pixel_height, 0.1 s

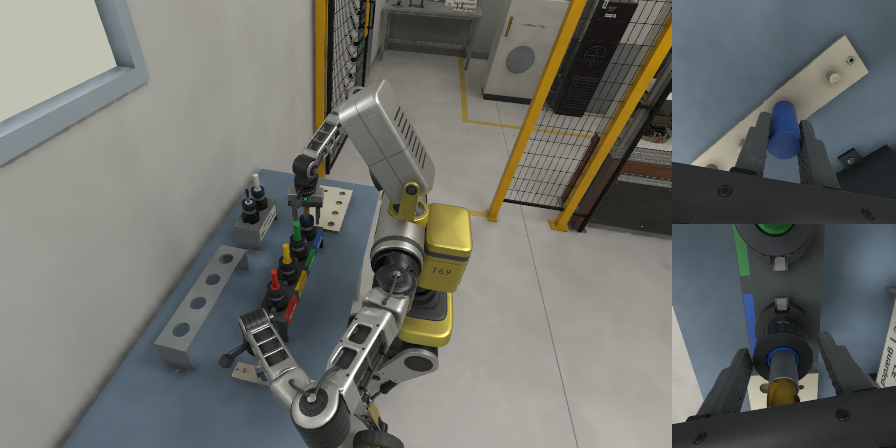R -74 808 942, 0 100 0, -100 0 5, 62. L -160 933 478, 0 100 0, -39 0 92, 25. Base. Camera 980, 2 66 75, 100 -3 0

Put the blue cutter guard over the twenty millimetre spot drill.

R306216183 L263366058500500500489 B500500500
